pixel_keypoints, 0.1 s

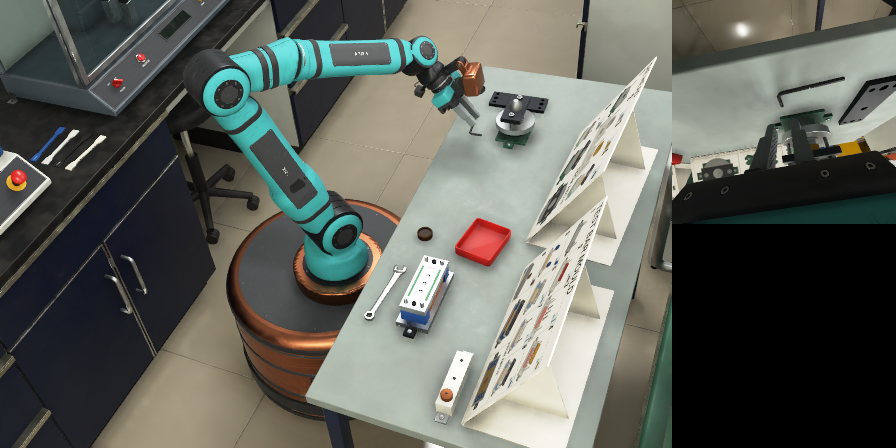R 355 -276 2112, 69 65 32, 36 -68 63, 20. Camera 1370, -13 -71 -69

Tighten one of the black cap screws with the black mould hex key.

R605295503633351502637337502
